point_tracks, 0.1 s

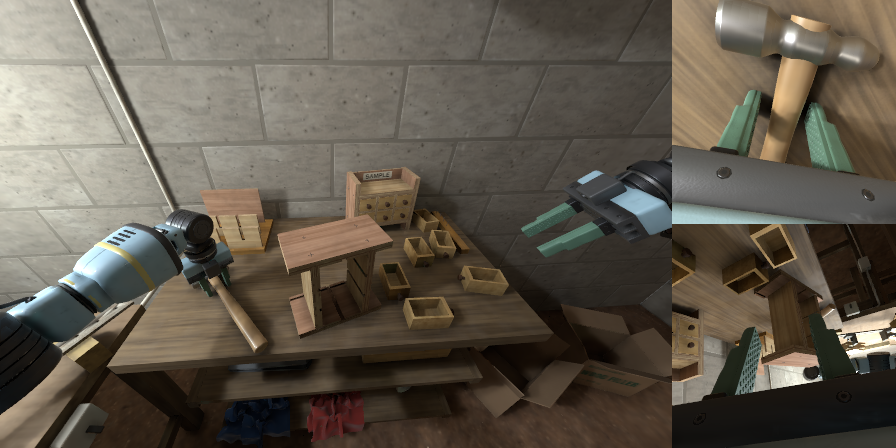R 349 25 384, -63 57 53, -18 55 -81, 44. L -329 175 628, 0 82 58, 71 -41 57, 40. Base. Head -4 35. Camera 1332, 0 -82 -57
0: (631.8, 192.6, 0.320)
1: (529.0, 227.2, 0.410)
2: (550.1, 249.8, 0.358)
10: (202.8, 254.0, 0.559)
11: (228.1, 279.7, 0.645)
12: (206.2, 291.9, 0.610)
base: (0.000, 0.000, 0.000)
head: (-0.074, 0.602)

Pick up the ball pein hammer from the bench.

0: (631.6, 192.6, 0.321)
1: (528.9, 227.1, 0.410)
2: (550.0, 249.8, 0.358)
10: (202.7, 254.0, 0.559)
11: (221.1, 283.5, 0.634)
12: (213.8, 287.7, 0.622)
head: (-0.071, 0.602)
